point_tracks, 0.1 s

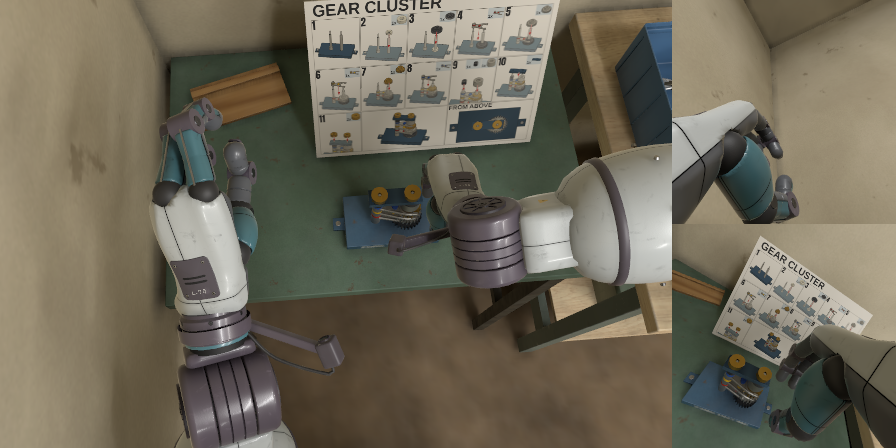R 156 -24 871, 1 31 95, 5 -95 31, 41, tips 21 27 153, 34 89 155, 9 89 155. L -106 -90 520, 3 -89 46, 28 45 85, 14, tips 24 -34 133, 26 -83 135, 9 -54 93. Camera 1849, -1 -33 -95
0: (449.8, 178.0, 0.756)
1: (435.6, 226.6, 0.861)
2: (435.5, 189.3, 0.880)
3: (0.021, 0.027, 0.153)
4: (0.034, 0.089, 0.155)
5: (0.009, 0.089, 0.155)
10: (203.0, 243.2, 0.465)
11: (228.7, 137.0, 0.535)
12: (211.8, 115.0, 0.506)
13: (0.024, -0.034, 0.133)
14: (0.026, -0.083, 0.135)
15: (0.009, -0.054, 0.093)

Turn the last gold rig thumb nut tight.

0: (487.3, 193.5, 0.748)
1: (473.5, 241.4, 0.852)
2: (462.6, 204.5, 0.872)
10: (202.2, 243.2, 0.465)
11: (227.6, 137.2, 0.536)
12: (210.8, 115.3, 0.507)
14: (0.026, -0.082, 0.135)
